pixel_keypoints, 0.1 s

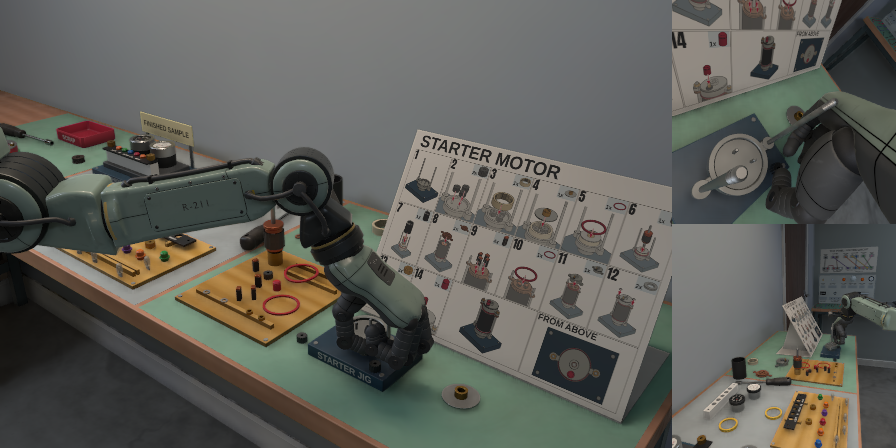R 52 177 904, -14 90 42, 95 23 -19, 9, tips 22 37 129, 23 76 131, 8 53 89, -13 49 80. Base. Camera 580, -1 -91 -42

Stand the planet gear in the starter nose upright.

R555586501531701501548708502t500501500i500500500m500500500r500500500 B500500500
